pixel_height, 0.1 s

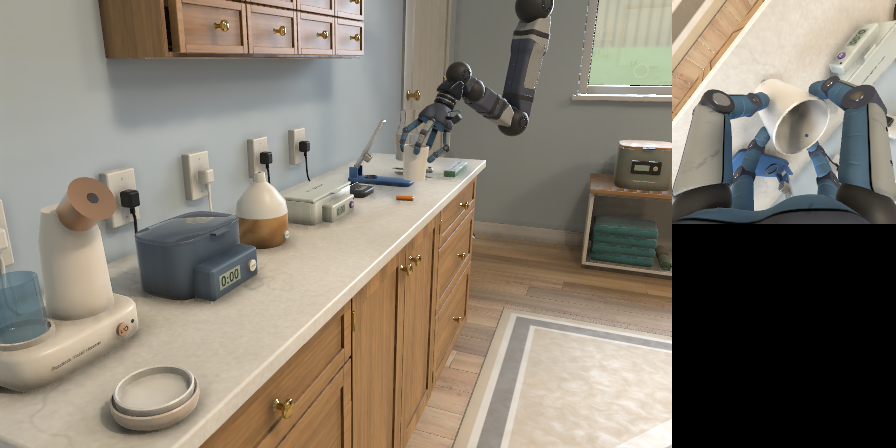R 237 254 1513, -45 86 -23, -85 -32 42, 65, tips 0 -33 145, 49 -1 146, 0 48 146, -33 0 145. Base. Camera 389, 0 29 96, 100 1 0

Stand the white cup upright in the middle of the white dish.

R419153135500500500485t500505498i484505497m503486497r511502497 B500529500
